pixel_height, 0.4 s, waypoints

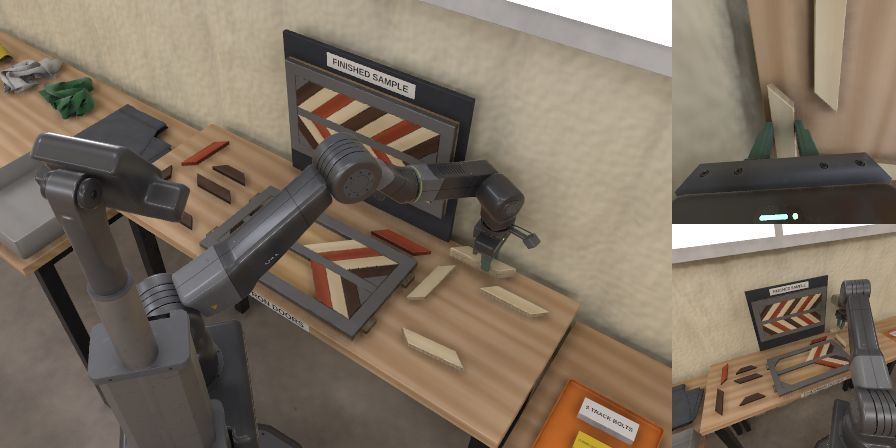R 355 1089 975, 8 99 11, -60 14 -79, 31. Base. Camera 1124, -1 70 71, 100 1 0

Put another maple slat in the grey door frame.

R486252072500504499490 B500500500
